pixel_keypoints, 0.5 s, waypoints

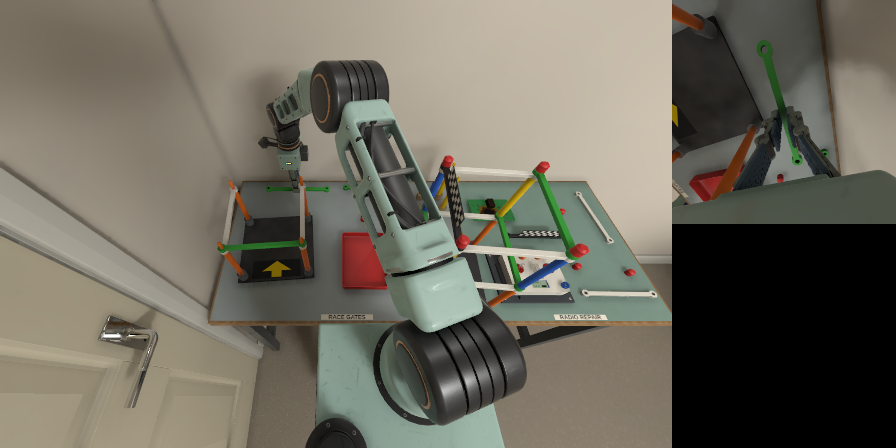R -133 -131 926, 0 54 84, 0 -84 54, 11. Base. Head 0 57. Camera 807, 0 -54 -84

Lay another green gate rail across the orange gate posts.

R422348247433408279433399276 B500500500 E500500
